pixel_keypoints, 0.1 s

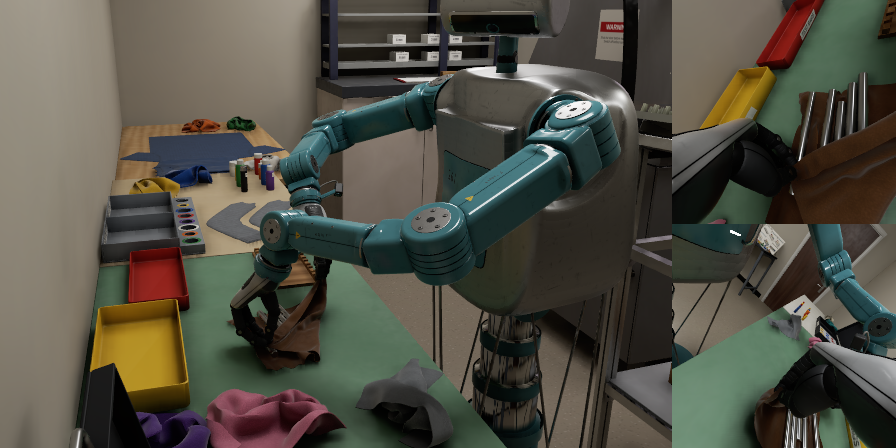R -28 97 1339, 2 97 25, 28 24 -93, 0, tips 9 50 119, 18 53 124, 5 56 125. L -127 207 1193, 26 93 25, 94 -19 -27, 0, tips 17 -43 121, 25 -53 124, 5 -49 121. Base. Camera 589, 0 -95 -31

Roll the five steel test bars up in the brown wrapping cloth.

R484484500t509518491i502484492m500491495 L411584502435672501425675501t501478489i495516493m500501500 B500500500
